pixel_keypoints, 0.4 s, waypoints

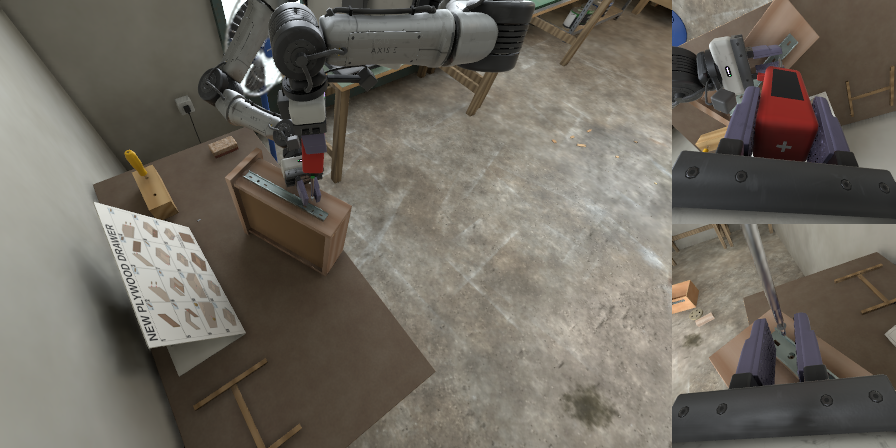R -60 -67 750, 31 91 -28, -94 26 -23, 20. L -38 -162 573, 9 51 86, 5 86 -51, 42. Base. Camera 1700, 5 -53 -85

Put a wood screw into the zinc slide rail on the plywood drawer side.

R458383522482440525458448519 L468291519480391521479361511 B500500500
